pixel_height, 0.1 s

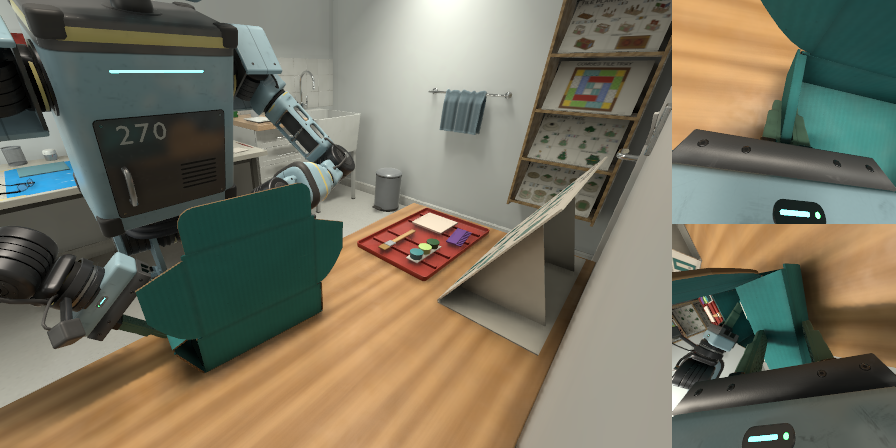R -267 364 380, 60 72 35, -57 69 -45, 50. L -60 416 510, 36 82 -45, -79 1 -62, 9. Base. Camera 442, 0 45 89, 100 -1 0

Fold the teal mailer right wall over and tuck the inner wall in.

R179313079485508504499 L305290023499500499491 B500500500
